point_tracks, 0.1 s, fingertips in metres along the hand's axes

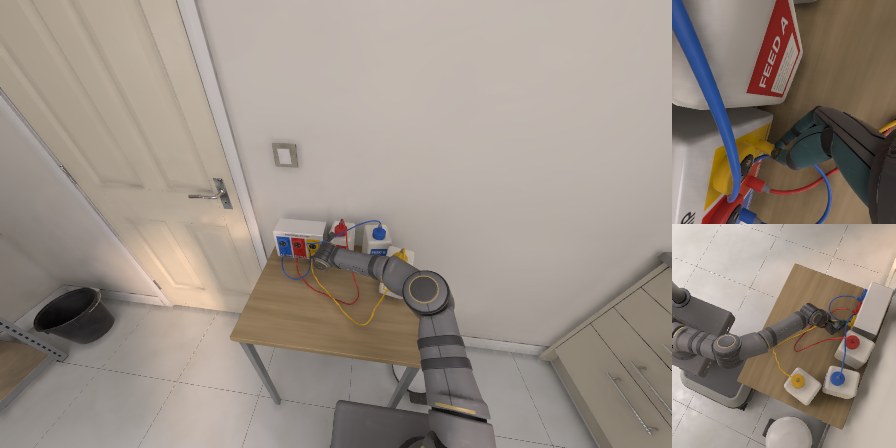R -86 137 881, -61 -13 78, 47 73 49, 0, tips 12 33 104, 13 47 106, 5 37 59. Base. Camera 700, 0 -78 -62
0: (331.4, 266.4, 0.787)
1: (311.8, 256.1, 0.876)
2: (314.4, 259.4, 0.886)
3 thumb: (0.012, 0.033, 0.104)
4 index: (0.013, 0.047, 0.106)
5 middle: (0.005, 0.037, 0.059)
base: (0.000, 0.000, 0.000)

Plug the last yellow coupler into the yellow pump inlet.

0: (331.1, 267.1, 0.787)
1: (311.5, 256.6, 0.875)
2: (314.1, 259.9, 0.885)
3 thumb: (0.011, 0.033, 0.104)
4 index: (0.013, 0.049, 0.106)
